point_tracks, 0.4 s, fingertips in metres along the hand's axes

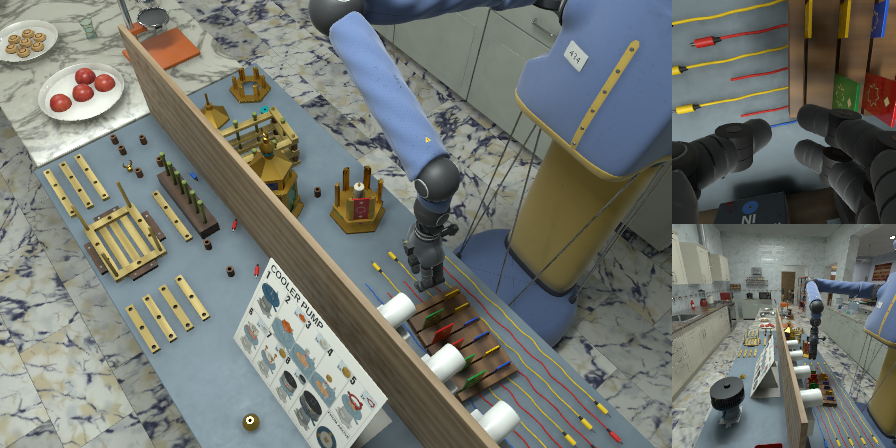R 209 125 1395, 3 60 80, 40 73 -55, 18, tips 0 -21 176, 15 19 178, -15 19 178. Base. Camera 2202, 0 -56 -83
0: (423.9, 246.0, 1.298)
1: (415.3, 267.2, 1.405)
2: (422.7, 279.2, 1.384)
3 thumb: (0.000, -0.021, 0.176)
4 index: (0.015, 0.019, 0.178)
5 middle: (-0.015, 0.019, 0.178)
base: (0.000, 0.000, 0.000)

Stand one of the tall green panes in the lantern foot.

0: (441.8, 278.9, 1.282)
1: (431.7, 298.3, 1.388)
2: (440.2, 310.4, 1.368)
